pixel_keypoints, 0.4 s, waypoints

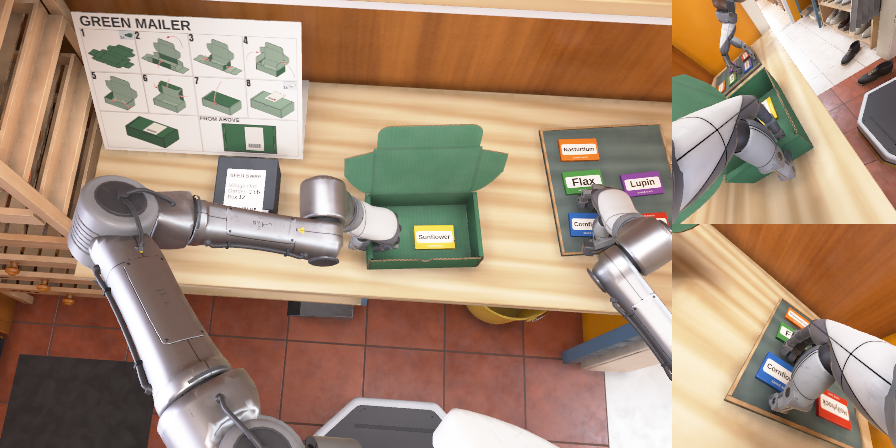R 504 -2 1293, 1 33 95, 2 -95 32, 64, tips 12 10 134, 25 91 135, 6 90 135, -11 91 132. L 70 46 1263, -8 33 94, -100 0 -9, 0, tips 17 -35 122, 20 -55 122, 7 -48 68, -11 -47 61. Base. Camera 1246, -1 -33 -94

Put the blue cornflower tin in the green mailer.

R773467504751523505747476501t501505500i500495500m500495500r500494500 L544503500530533500540533500t501477490i504520486m500500500r500501500 B500500500
